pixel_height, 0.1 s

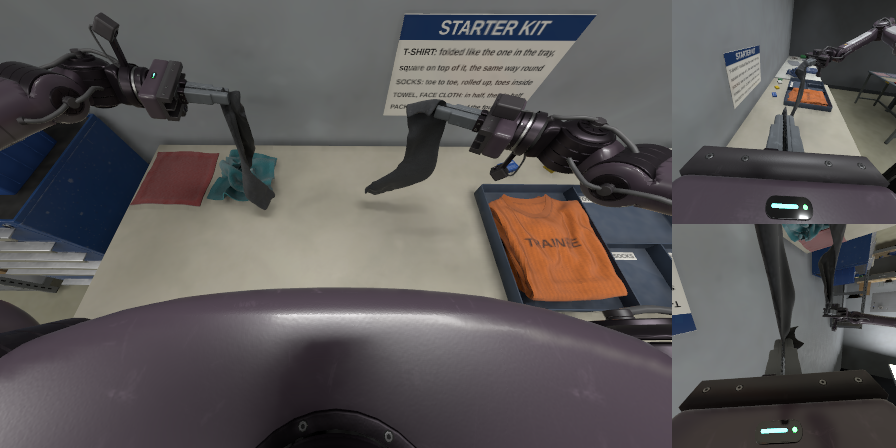R 203 282 383, -83 10 54, -55 0 -84, 2. L -224 280 425, 97 20 11, 12 0 -99, 3. Base. Head 0 63. Camera 714, 0 89 45, 100 0 0

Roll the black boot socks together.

R442110431500500500498 L222095433500500500498 B500500500 E500500
